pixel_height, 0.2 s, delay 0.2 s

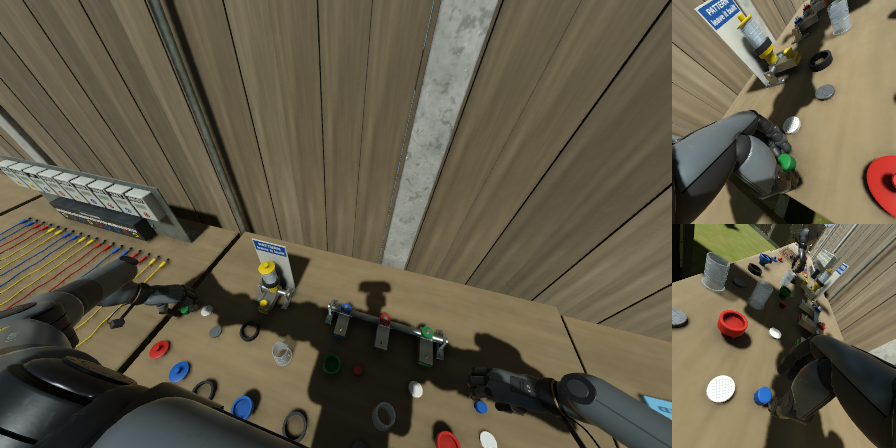R 383 707 109, 0 100 1, -88 0 48, 37, tips 17 20 124, 26 73 125, 6 74 124, -15 74 121. L -530 750 364, -1 100 0, -87 -1 -50, 30, tips 17 -23 123, 26 -70 125, 6 -69 125, -15 -70 121. Base. Camera 772, 0 68 73, 100 0 0

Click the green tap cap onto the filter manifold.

R487399065500500500501t500500500i500500500m500500500r500500500 L182309022500500500474t501490499i499510499m500509499r501513500 B500500500
